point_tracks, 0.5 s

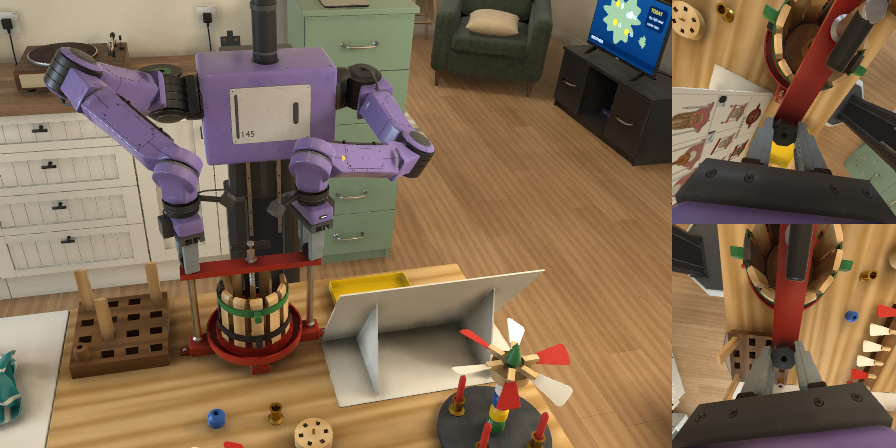R -297 75 1253, -4 83 56, 49 50 -71, 30. L -53 51 1305, -3 83 56, -50 -50 71, 31. Base. Camera 1019, 3 -83 -56
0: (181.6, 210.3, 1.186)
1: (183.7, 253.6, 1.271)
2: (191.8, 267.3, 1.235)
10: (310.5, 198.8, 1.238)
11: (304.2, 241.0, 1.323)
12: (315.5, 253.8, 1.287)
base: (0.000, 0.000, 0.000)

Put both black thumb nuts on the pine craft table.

0: (182.5, 210.0, 1.188)
1: (183.0, 260.5, 1.253)
2: (193.5, 259.8, 1.256)
10: (310.9, 198.6, 1.238)
11: (304.9, 247.6, 1.304)
12: (314.7, 247.0, 1.307)
